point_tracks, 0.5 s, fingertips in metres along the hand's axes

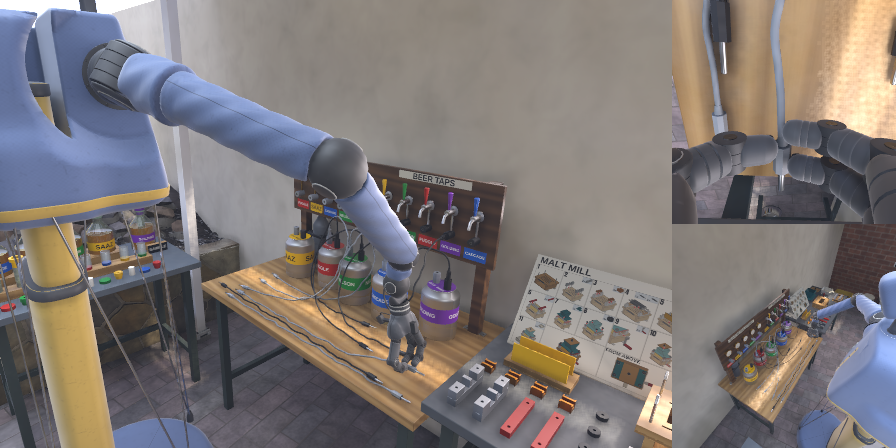R 214 425 1250, 16 97 20, 68 -25 69, 5, tips 0 -17 159, 15 8 161, -15 14 160. Base. Camera 845, 2 -95 -31
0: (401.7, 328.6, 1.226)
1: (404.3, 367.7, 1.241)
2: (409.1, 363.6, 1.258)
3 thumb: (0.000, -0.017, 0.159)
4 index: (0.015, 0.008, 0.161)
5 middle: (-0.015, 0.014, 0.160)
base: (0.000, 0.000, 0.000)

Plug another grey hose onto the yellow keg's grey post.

0: (380.9, 292.9, 1.272)
1: (377.2, 327.9, 1.307)
2: (382.3, 326.0, 1.317)
3 thumb: (0.000, 0.007, 0.142)
4 index: (0.015, -0.012, 0.148)
5 middle: (-0.015, -0.006, 0.149)
